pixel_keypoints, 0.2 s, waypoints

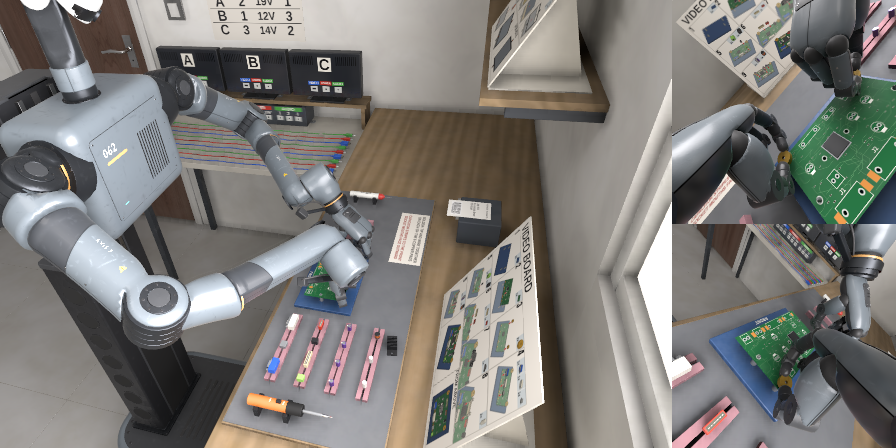R 11 171 1105, 6 80 60, -2 -60 80, 3, tips 16 31 107, 25 58 108, 6 44 65, -13 41 58. L 52 83 1213, 8 78 62, -84 -29 46, 4, tips 16 -31 107, 25 -60 109, 6 -44 65, -13 -41 58. Base. Camera 1653, -6 -79 -61

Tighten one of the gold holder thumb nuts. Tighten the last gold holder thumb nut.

R502551498504611502507604496t503510495i499491495m500501498r500501499 L518494500517545499521550500t504488494i499513493m500500499r500499499 B500500500
